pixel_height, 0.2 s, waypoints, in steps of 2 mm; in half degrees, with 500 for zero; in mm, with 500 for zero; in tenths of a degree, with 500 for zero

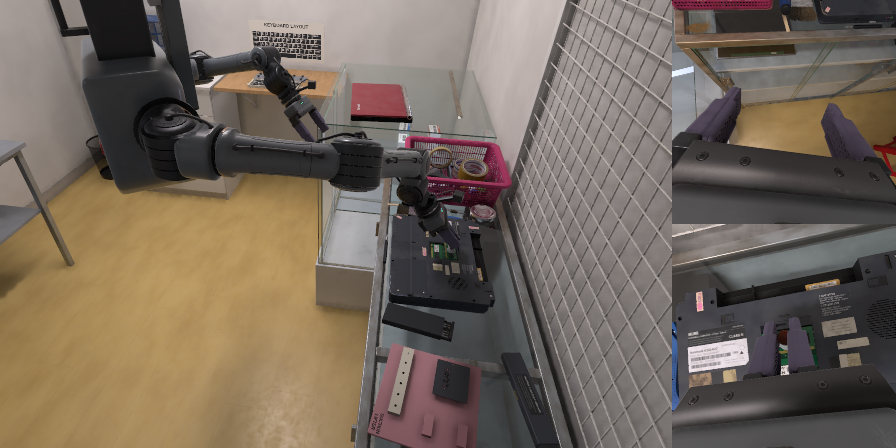R 340 734 900, 64 77 -9, -14 0 -99, 14. L -50 605 1290, 61 74 -28, -41 0 -91, 94. Base. Camera 1758, 1 60 80, 100 -2 0

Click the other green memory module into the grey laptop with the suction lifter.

R453242509500500500486 L316133576 B500500500
